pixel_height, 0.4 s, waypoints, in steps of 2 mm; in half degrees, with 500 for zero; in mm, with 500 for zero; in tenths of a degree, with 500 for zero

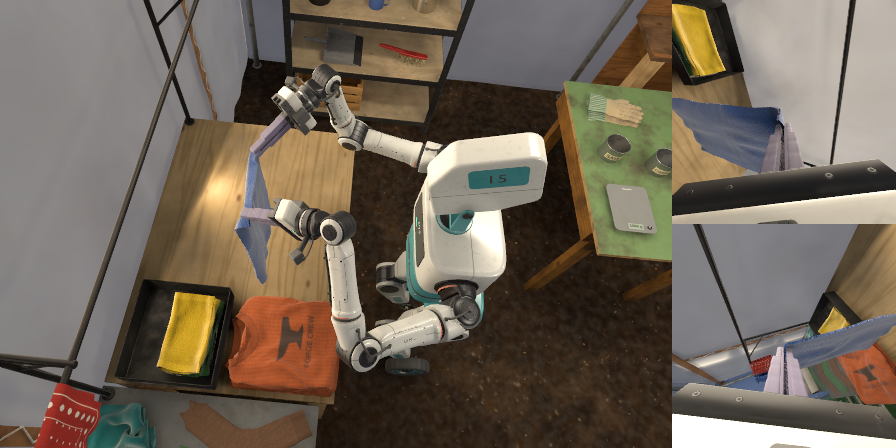R -152 961 700, -68 35 -64, 48 88 -3, 3. L -159 960 510, -82 46 35, -49 -87 2, 3. Base. Camera 2304, 5 89 45, 100 -6 0

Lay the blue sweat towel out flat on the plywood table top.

R237144649501501506497 L224205650500500506497 B500500500
